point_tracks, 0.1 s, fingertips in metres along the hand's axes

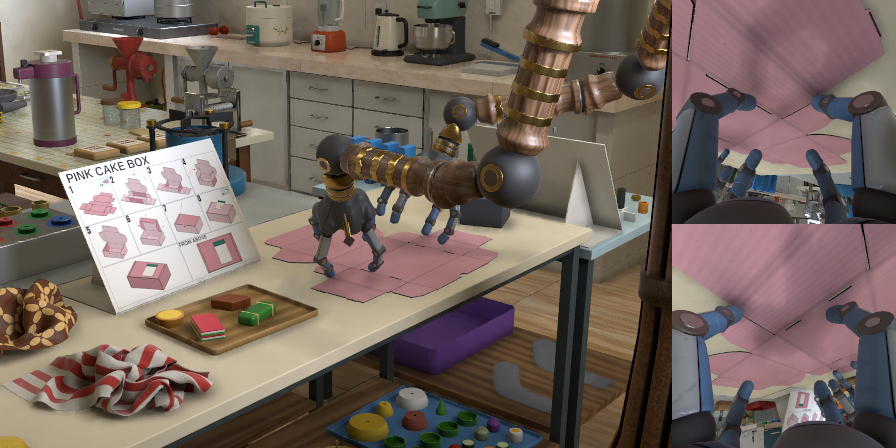R 181 -3 2337, -40 91 5, -48 -17 -86, 156, tips 0 -88 179, 88 0 179, 0 88 179, -88 0 179. L 28 63 2154, 9 71 69, -62 59 -52, 110, tips 0 65 179, 65 0 179, 0 -65 179, -65 0 179. Base. Camera 734, 0 -96 -29
0: (431.5, 175.8, 2.331)
1: (425.6, 227.9, 2.413)
2: (395.1, 215.6, 2.261)
3 thumb: (0.000, -0.088, 0.179)
4 index: (0.088, 0.000, 0.179)
5 middle: (0.000, 0.088, 0.179)
6 ring: (-0.088, 0.000, 0.179)
10: (342.7, 212.3, 2.071)
11: (329.2, 269.9, 2.120)
12: (365.4, 234.2, 2.188)
13 thumb: (0.000, 0.065, 0.179)
14 index: (0.065, 0.000, 0.179)
15 middle: (0.000, -0.065, 0.179)
16 ring: (-0.065, 0.000, 0.179)
base: (0.000, 0.000, 0.000)

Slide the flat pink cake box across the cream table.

0: (439.0, 178.8, 2.308)
1: (433.3, 231.7, 2.388)
2: (401.1, 218.5, 2.240)
3 thumb: (0.000, -0.088, 0.178)
5 middle: (0.000, 0.087, 0.178)
10: (346.9, 215.8, 2.054)
11: (333.2, 274.4, 2.103)
12: (371.7, 237.2, 2.170)
13 thumb: (0.000, 0.069, 0.179)
15 middle: (0.000, -0.064, 0.179)
16 ring: (-0.064, 0.000, 0.179)
